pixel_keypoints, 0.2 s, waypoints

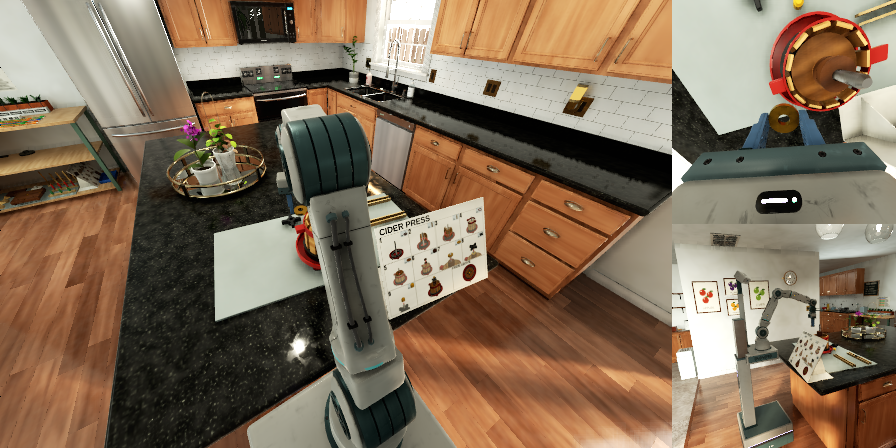R -112 -49 744, 0 76 66, 99 -10 12, 42. Base. Head -31 41. Camera 718, 0 -76 -66

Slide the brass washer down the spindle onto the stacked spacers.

R473399493467453496484452492 B500500500 E503500
